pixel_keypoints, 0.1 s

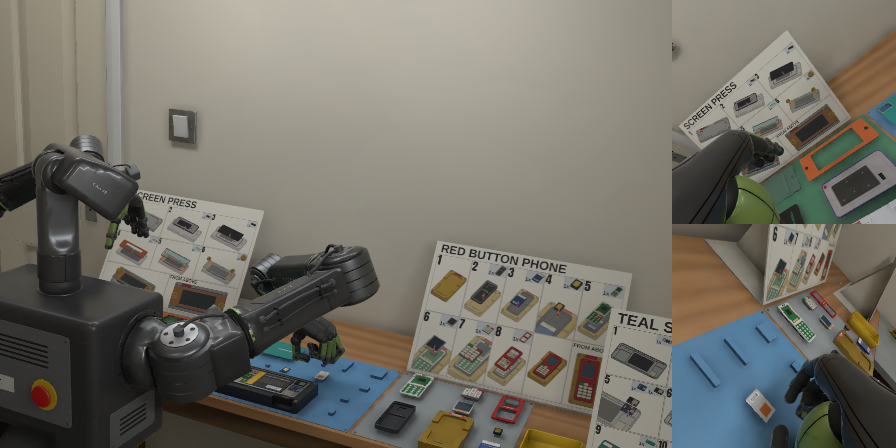R -42 294 1625, -7 97 24, 99 10 -12, 13, tips 17 27 106, 17 66 107, 6 44 74, -10 40 66, -22 39 60. L -458 31 1712, -6 97 25, -41 20 -89, 96, tips 15 12 123, 21 -106 124, 4 -106 125, -13 -107 122, -28 -104 102. Base. Camera 726, 6 -97 -25

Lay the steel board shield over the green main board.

R485632505473709507492714503t500500500i500500500m500500500r500499499l501500500 L291440500274528500308511500 B500500500
